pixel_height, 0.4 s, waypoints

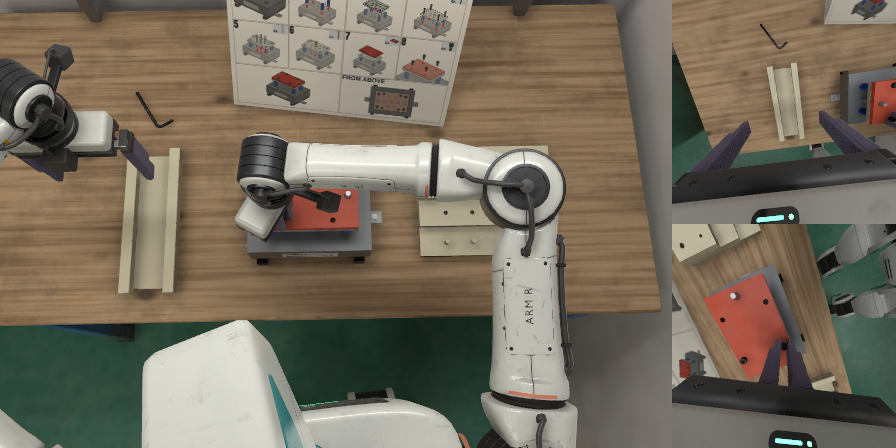R -84 941 250, 0 100 0, -48 0 -88, 12. L -353 866 305, 0 100 0, 100 0 2, 128. Base. Camera 1104, 1 97 25, 100 -1 0

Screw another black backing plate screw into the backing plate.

R281218161500601500497 L102170237 B500500500
